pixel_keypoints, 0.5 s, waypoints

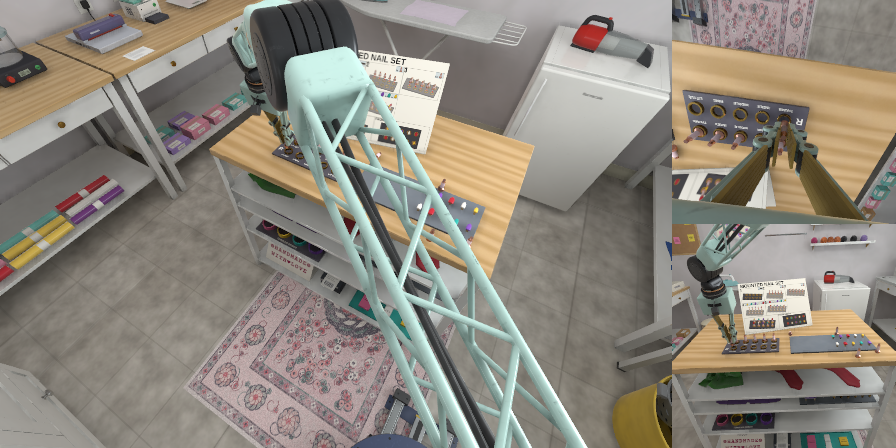R -176 -303 1105, 13 42 90, -86 -41 31, 11. Camera 777, 0 -60 -80

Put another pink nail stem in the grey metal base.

R440334503452373505447370502
